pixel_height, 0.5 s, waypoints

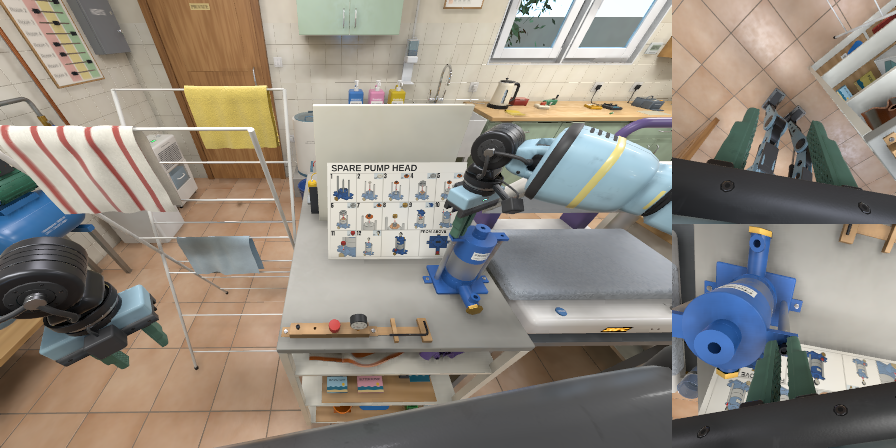R 295 370 414, 0 100 0, -90 0 -43, 8. L -338 425 167, 1 100 1, 80 -1 60, 48. Base. Head -8 40. Camera 567, 0 64 77, 100 0 0

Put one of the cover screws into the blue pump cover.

R457230195500599500492 L141348141 B500500500
